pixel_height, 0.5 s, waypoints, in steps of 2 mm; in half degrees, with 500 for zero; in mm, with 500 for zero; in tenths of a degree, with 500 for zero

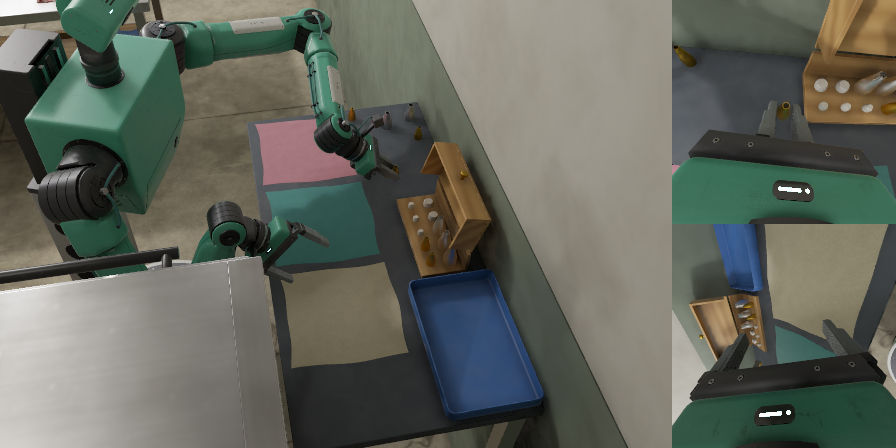R -70 1134 891, 71 69 12, -65 71 -25, 110. L 143 1203 1228, 74 67 6, 6 2 -100, 21. Base. Camera 2126, 0 75 66, 100 0 0

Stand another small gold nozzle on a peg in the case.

R304259496500500500500 L409207463500503499496 B500500500
